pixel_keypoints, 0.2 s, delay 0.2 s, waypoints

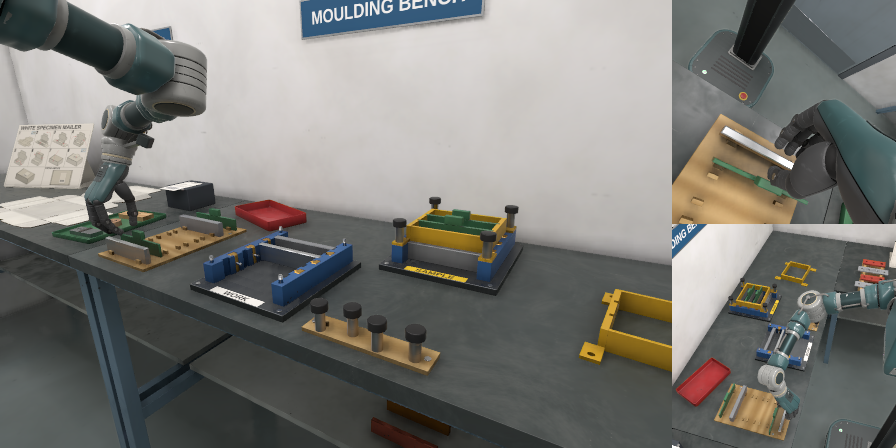R -474 2 904, 19 84 51, -56 52 -64, 21, tips 15 29 124, 21 65 125, 4 65 125, -12 65 122, -28 68 109. Base. Camera 347, -3 -95 -30

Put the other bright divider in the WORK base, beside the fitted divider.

R261438504293502503280514508t500500500i500500500m500501500r500501500l500500500 B501500500
